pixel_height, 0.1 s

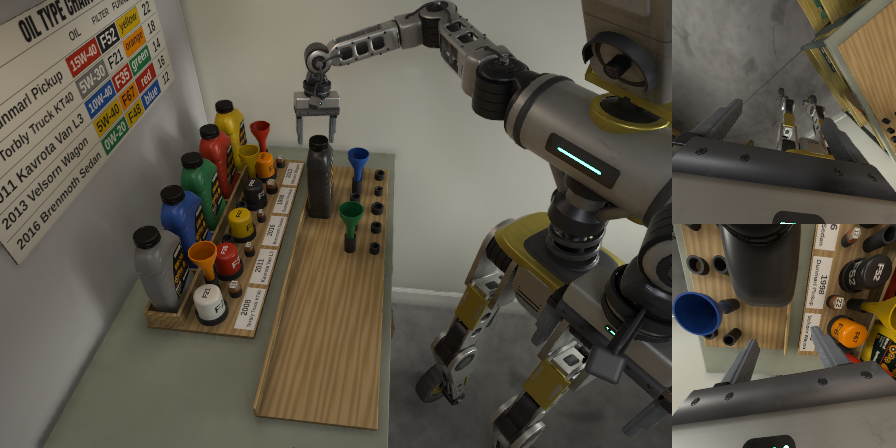R -52 644 1001, -5 99 -10, -98 -7 -19, 72. L 277 457 233, 0 100 0, -50 0 86, 110. Base. Camera 812, 0 69 72, 100 0 0

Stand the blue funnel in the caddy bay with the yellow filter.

R334136173487506495500 L585376354 B500500500
